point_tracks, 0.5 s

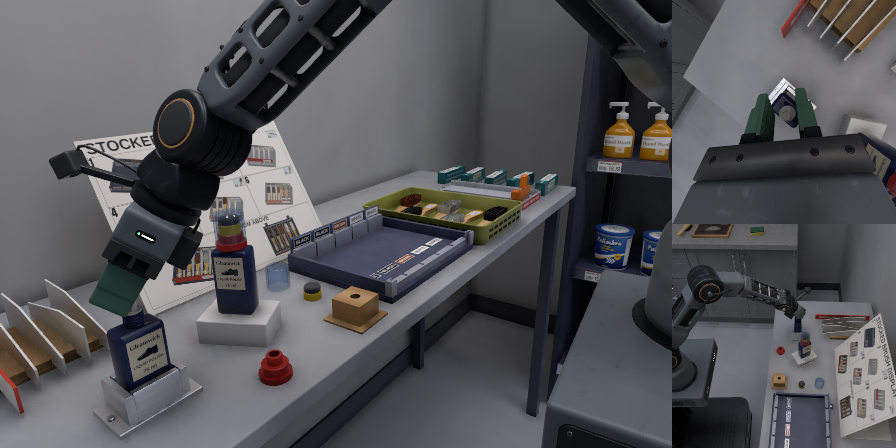R -228 70 486, -52 83 17, -16 -29 94, 28. Base. Camera 346, -4 -95 -30
0: (170.7, 192.7, 0.465)
1: (110.7, 300.2, 0.463)
2: (123.6, 280.3, 0.508)
base: (0.000, 0.000, 0.000)

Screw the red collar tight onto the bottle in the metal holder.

0: (173.0, 179.0, 0.462)
1: (109.9, 295.3, 0.445)
2: (129.7, 262.9, 0.521)
